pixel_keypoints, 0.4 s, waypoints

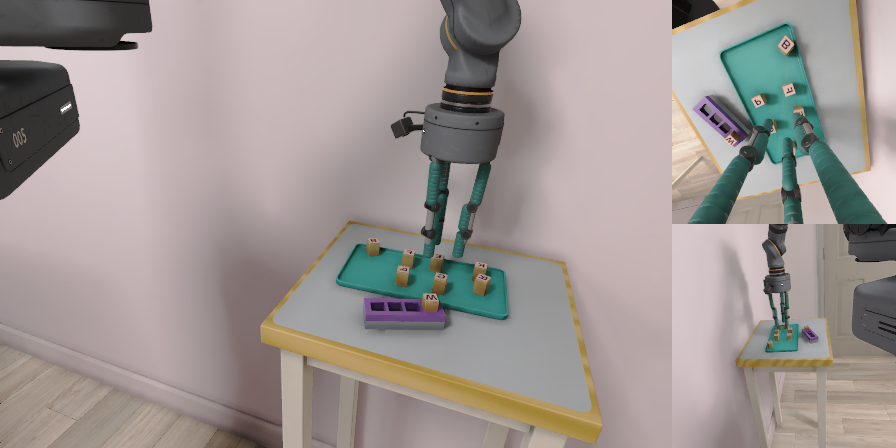R 158 29 633, -4 90 43, -8 -43 90, 35. Base. Camera 361, 4 -90 -43

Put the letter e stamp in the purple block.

R618416550611538550599513546 B500500500
